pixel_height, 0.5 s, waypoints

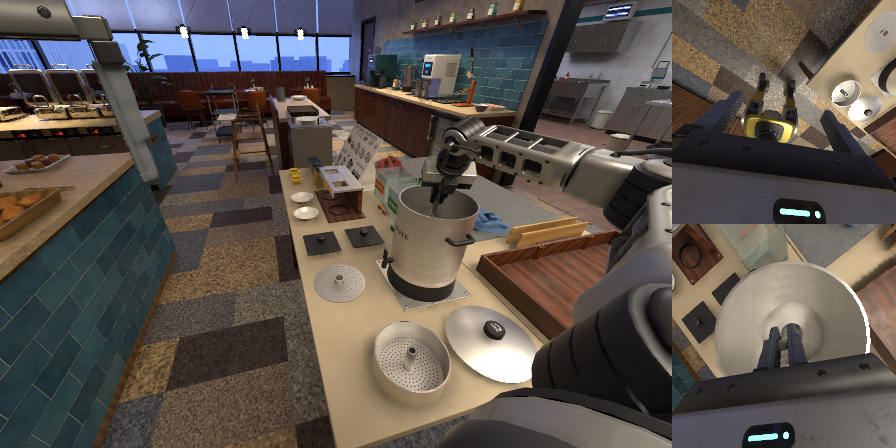R 270 314 618, 8 88 46, 98 0 -18, 11. L -188 64 146, 0 100 0, 78 0 63, 110. Base. Camera 596, 0 54 84, 100 0 0

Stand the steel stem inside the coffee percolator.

R435205260499500500489 L026182532 B500500500
